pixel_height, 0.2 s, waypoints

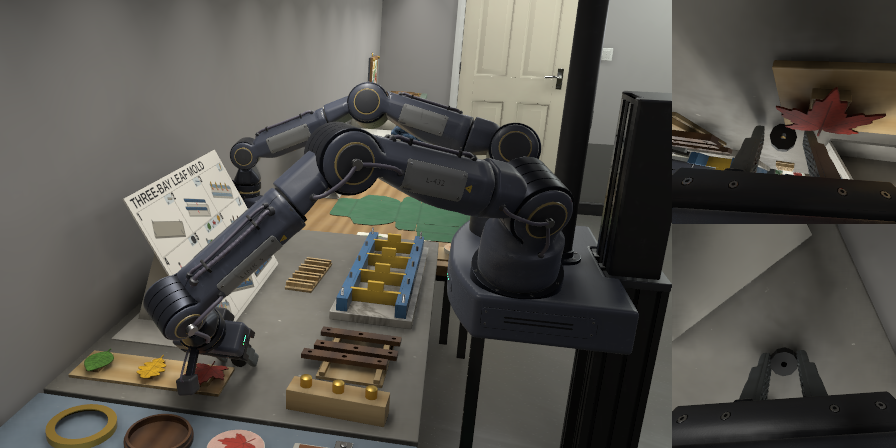R -201 551 1520, 0 100 0, -77 0 63, 29. L -145 551 959, 28 70 65, -94 7 32, 44. Base. Camera 570, 1 31 95, 100 -3 0

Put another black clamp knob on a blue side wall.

R246241019500500500471 L237356018500500500460 B500500500
